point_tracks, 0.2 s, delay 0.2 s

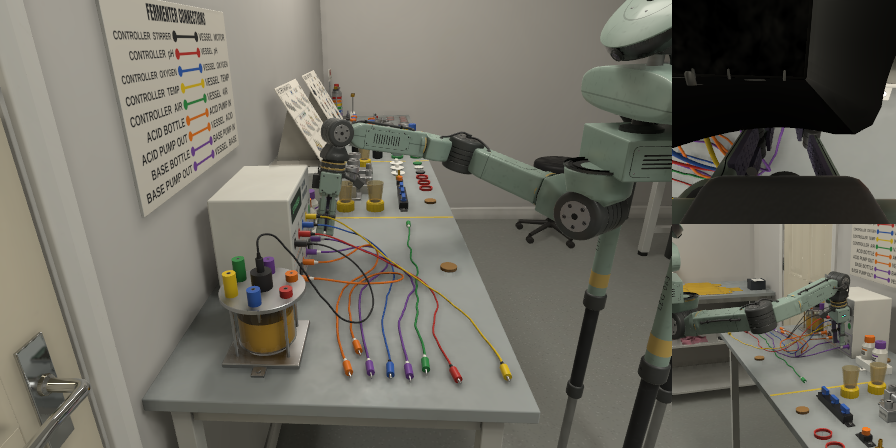R -27 6 1189, -12 96 25, 7 -24 97, 24. Base. Camera 528, -4 -93 -37
0: (330.2, 180.6, 1.159)
1: (324.1, 227.5, 1.168)
2: (325.6, 223.3, 1.210)
base: (0.000, 0.000, 0.000)

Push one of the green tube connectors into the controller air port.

0: (361.2, 157.7, 1.176)
1: (353.4, 203.6, 1.197)
2: (361.1, 200.2, 1.233)
